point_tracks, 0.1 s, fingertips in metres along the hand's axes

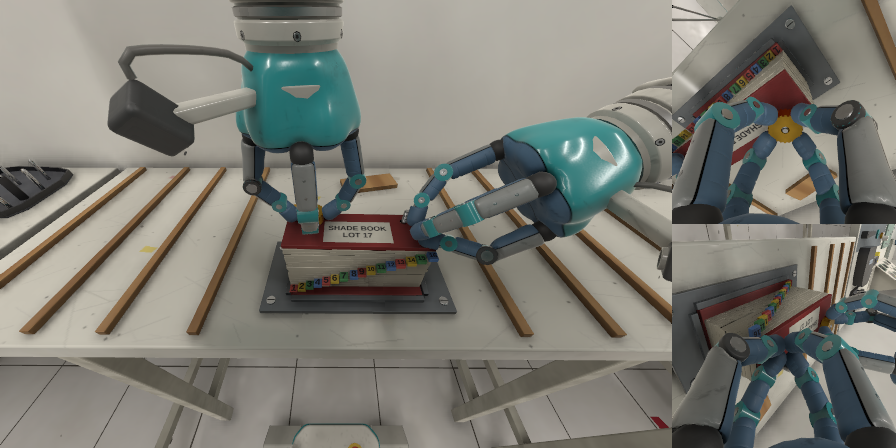R 82 4 204, -82 41 39, -40 -91 12, 5, tips 0 -8 122, 9 0 123, 0 10 122, -7 0 121. L -26 -13 219, 0 73 68, -99 8 -8, 21, tips 0 17 122, 16 0 121, 0 -18 122, -19 0 122. Base. Head 0 43. Camera 234, 0 -73 -68
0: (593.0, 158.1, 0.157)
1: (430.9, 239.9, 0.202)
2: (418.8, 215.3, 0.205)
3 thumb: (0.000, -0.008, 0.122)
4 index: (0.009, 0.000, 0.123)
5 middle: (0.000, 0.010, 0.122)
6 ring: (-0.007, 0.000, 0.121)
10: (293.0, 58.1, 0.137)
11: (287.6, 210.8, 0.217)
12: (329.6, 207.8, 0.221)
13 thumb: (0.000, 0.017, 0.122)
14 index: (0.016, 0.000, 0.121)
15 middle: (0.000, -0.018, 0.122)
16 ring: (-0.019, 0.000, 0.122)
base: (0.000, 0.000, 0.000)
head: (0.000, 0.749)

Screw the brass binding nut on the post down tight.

0: (587.9, 162.7, 0.159)
1: (429.5, 243.6, 0.205)
2: (416.9, 218.0, 0.208)
3 thumb: (0.000, -0.010, 0.123)
6 ring: (-0.009, 0.000, 0.122)
10: (293.4, 57.3, 0.137)
11: (295.9, 209.8, 0.218)
12: (322.5, 208.1, 0.220)
13 thumb: (0.000, 0.009, 0.118)
14 index: (0.005, 0.001, 0.116)
15 middle: (0.001, -0.005, 0.116)
16 ring: (-0.004, 0.001, 0.115)
head: (0.001, 0.749)
